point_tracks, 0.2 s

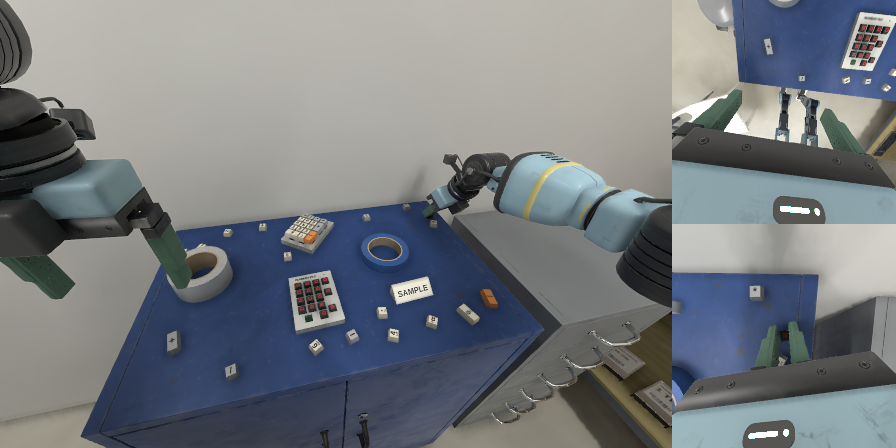R 272 -36 717, -24 39 89, 89 -28 36, 15. L -224 57 257, 0 79 62, 99 -7 8, 110. Base. Camera 435, 0 -79 -62
0: (457.2, 189.5, 0.610)
1: (424.6, 212.2, 0.711)
2: (433.6, 209.0, 0.723)
10: (32.0, 172.8, 0.184)
11: (184.4, 273.2, 0.263)
12: (50.8, 283.7, 0.252)
base: (0.000, 0.000, 0.000)

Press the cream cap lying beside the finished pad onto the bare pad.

0: (457.7, 187.4, 0.606)
1: (425.1, 210.5, 0.706)
2: (433.6, 207.5, 0.718)
10: (43.7, 171.0, 0.189)
11: (189.3, 270.2, 0.268)
12: (58.6, 280.3, 0.257)
